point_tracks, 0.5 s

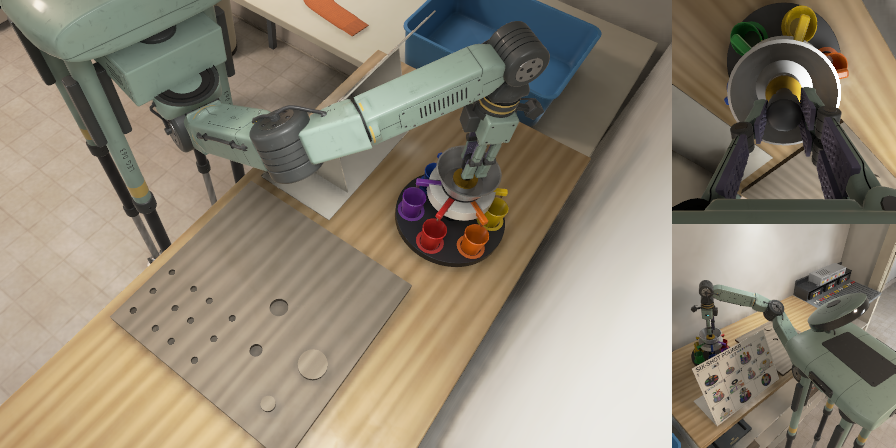R 253 -117 956, -4 53 85, 16 84 -51, 32. Base. Camera 1826, 4 -53 -85
0: (490.5, 114.2, 0.854)
1: (467.3, 149.0, 0.970)
2: (475.6, 171.0, 0.943)
base: (0.000, 0.000, 0.000)

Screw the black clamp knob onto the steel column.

0: (490.7, 114.6, 0.854)
1: (476.2, 152.5, 0.966)
2: (467.3, 168.3, 0.945)
